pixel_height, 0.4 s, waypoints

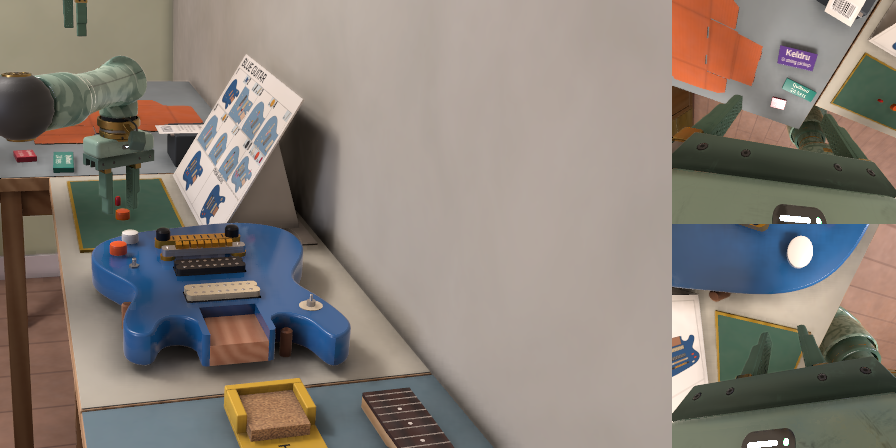R -336 536 1520, 0 100 -1, -70 0 -71, 38. L -565 335 2123, 0 100 0, 47 0 -88, 110. Base. Camera 627, 2 34 94, 100 -7 0

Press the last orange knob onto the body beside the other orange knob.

R121190074501499500500 L074026292500500500500 B500500500
